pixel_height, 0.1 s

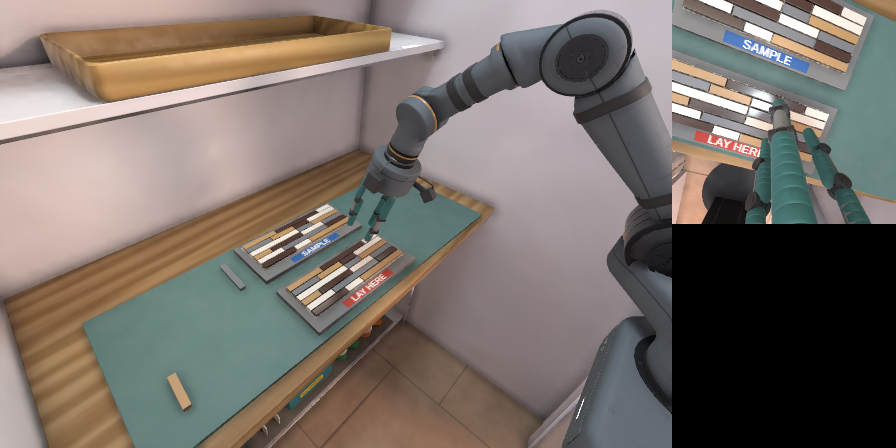R 87 485 632, -25 96 14, -27 -21 94, 50. Camera 612, 2 61 79, 100 -4 0

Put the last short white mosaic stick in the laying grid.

R362229128505514508500
